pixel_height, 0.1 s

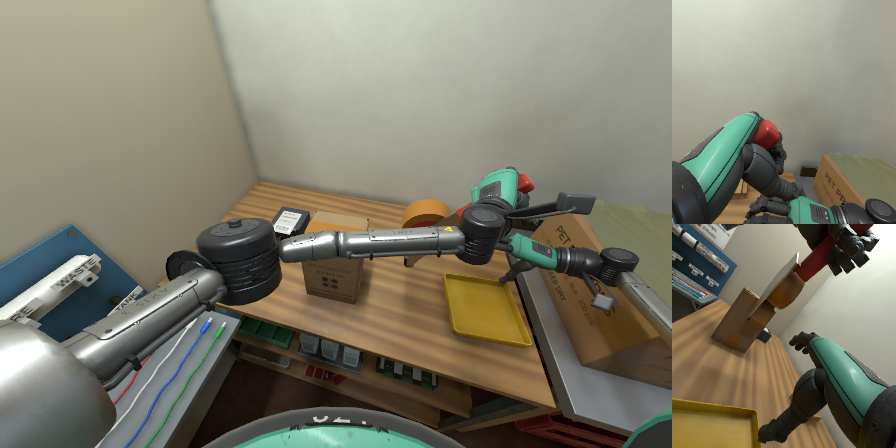R 390 479 358, -50 82 29, -71 -58 40, 96, tips 16 -23 116, 21 120 114, 4 121 116, -12 122 112, -29 118 91. L 373 266 356, 85 47 25, 2 45 -89, 17, tips 14 1 123, 13 -22 90, 6 -39 65, -9 -33 64, -20 -32 63. Base. Head 1 43. Camera 650, 0 69 73, 100 0 0

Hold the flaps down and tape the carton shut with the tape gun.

R483262171t499496499m500500500r500501499 L516190407486499493501t500499500i500500500m500498496r500500499l501499497 E501499
